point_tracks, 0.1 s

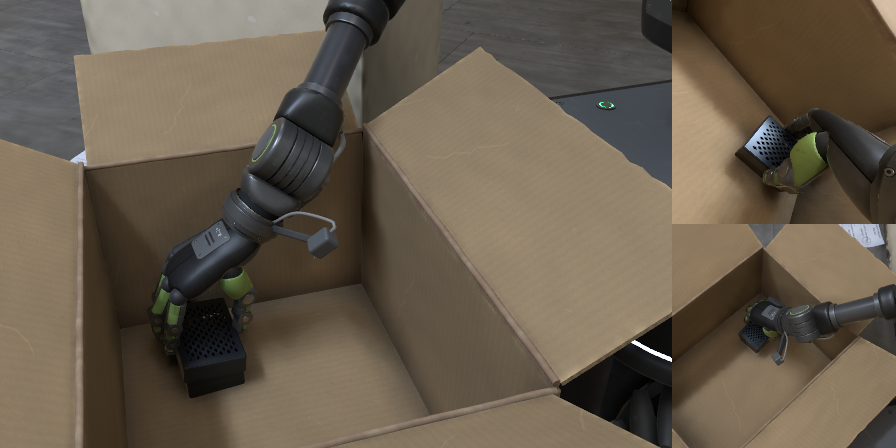R -142 116 796, -2 82 57, -93 20 -32, 61, tips 17 13 114, 25 90 112, 6 90 114, -12 90 112, -29 85 97. Camera 584, -1 -84 -55
0: (194.5, 240.7, 0.727)
1: (240.6, 320.4, 0.808)
2: (167.7, 338.8, 0.783)
3: (0.017, 0.013, 0.114)
4: (0.025, 0.090, 0.112)
5: (0.006, 0.090, 0.114)
6: (-0.012, 0.090, 0.112)
7: (-0.029, 0.085, 0.097)

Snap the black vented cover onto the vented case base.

0: (186.3, 243.3, 0.730)
1: (233.1, 323.4, 0.807)
2: (173.9, 341.0, 0.788)
3: (0.022, 0.060, 0.096)
4: (0.024, 0.067, 0.113)
5: (0.006, 0.074, 0.112)
6: (-0.012, 0.082, 0.112)
